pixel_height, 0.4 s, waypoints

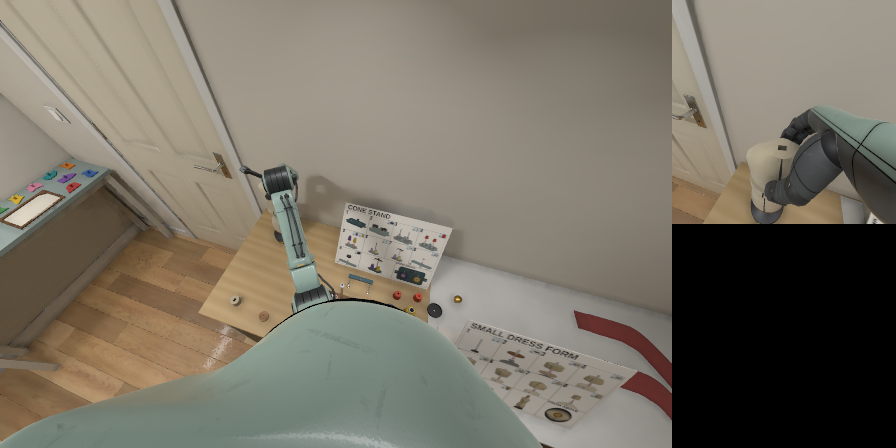R -227 621 608, -44 88 17, 34 -1 94, 61, tips 20 14 149, 31 93 150, 8 96 150, -13 50 70. Base. Head 12 54. Camera 983, 0 81 58, 100 0 0

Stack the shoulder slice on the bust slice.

R270180368500522499485t500505500i500499500m500496499r500500500 B500500500 E500500
